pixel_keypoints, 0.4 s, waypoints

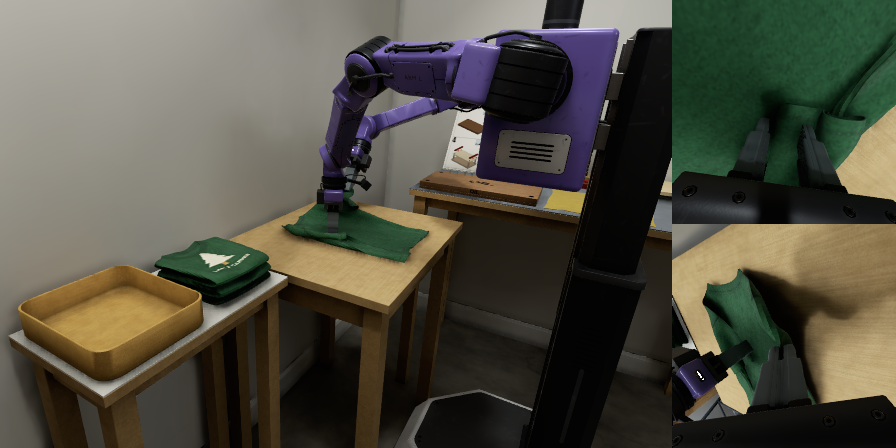R 35 -114 1300, -30 94 -16, 40 28 87, 3. L -9 18 1155, -3 95 30, -1 30 -95, 32. Base. Camera 1149, 4 -94 -34

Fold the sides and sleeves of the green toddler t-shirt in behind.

R521393500508441497513447503 L497446500496512504496505497
